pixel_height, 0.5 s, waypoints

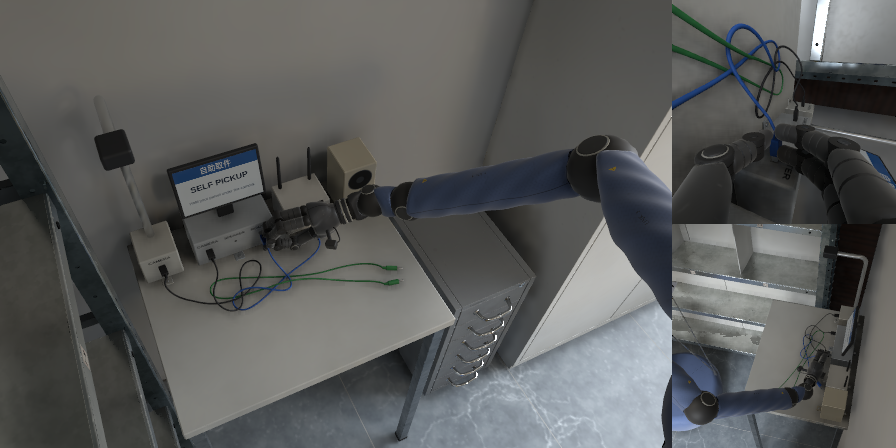R -139 1104 827, -93 29 -22, -27 -96 -12, 3, tips 0 -26 181, 15 -2 168, -15 2 171. Base. Camera 1166, 2 78 62, 100 -2 0

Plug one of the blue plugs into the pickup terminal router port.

R267236061503500501498t500519495i500485490m500484490 B500500500
